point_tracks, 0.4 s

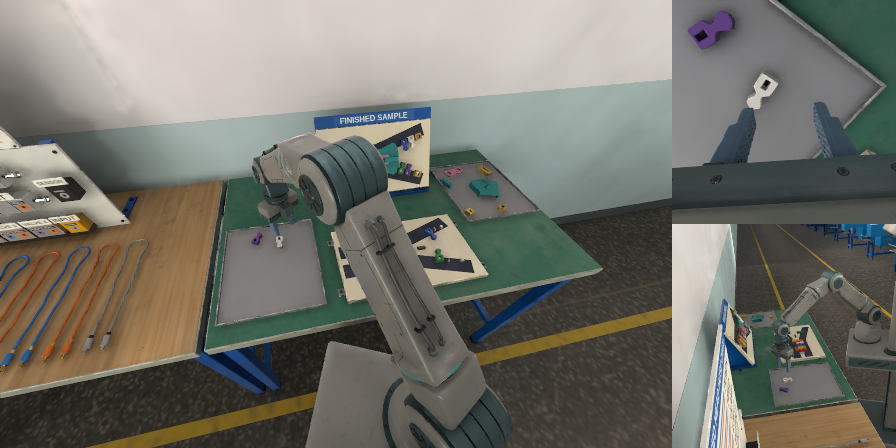R -167 7 783, 0 66 75, 64 -57 51, 53. Base. Head 12 49. Camera 668, 0 -66 -75
0: (276.2, 197.5, 0.694)
1: (274.2, 231.9, 0.765)
2: (291.3, 218.7, 0.802)
base: (0.000, 0.000, 0.000)
head: (0.209, 0.850)

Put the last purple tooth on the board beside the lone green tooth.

0: (246.0, 202.7, 0.709)
1: (249.6, 237.6, 0.776)
2: (261.6, 221.5, 0.822)
